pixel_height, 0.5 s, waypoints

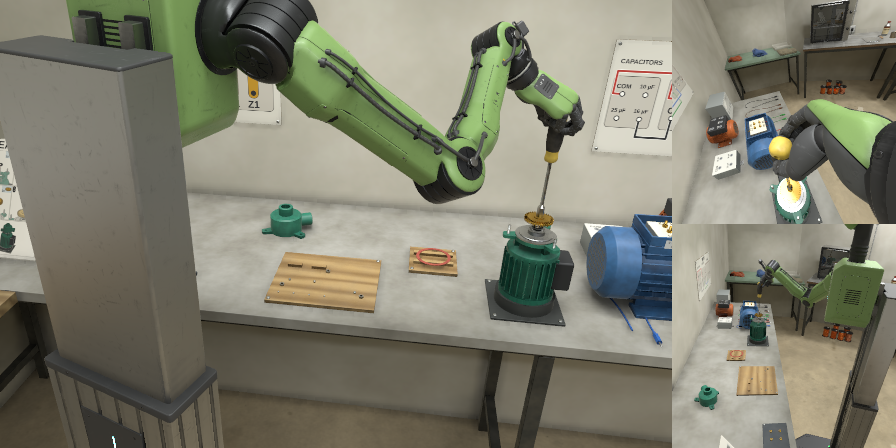R 442 348 1119, 34 79 52, 77 9 -64, 24, tips 14 27 124, 24 66 125, 6 66 124, -10 43 56. Base. Camera 767, 1 46 89, 100 -2 0

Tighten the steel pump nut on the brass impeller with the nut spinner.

R557123418490497509505t500497500i500503500m500503500r501500500 B500500500
